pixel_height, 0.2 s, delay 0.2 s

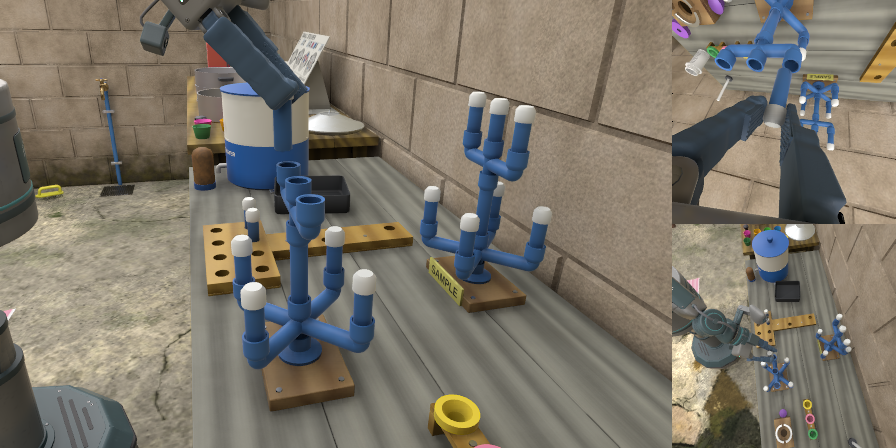R -50 81 549, 67 74 -6, 10 0 100, 22. Camera 401, 1 40 92, 100 -2 0

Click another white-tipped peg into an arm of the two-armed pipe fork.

R313097328499511499478
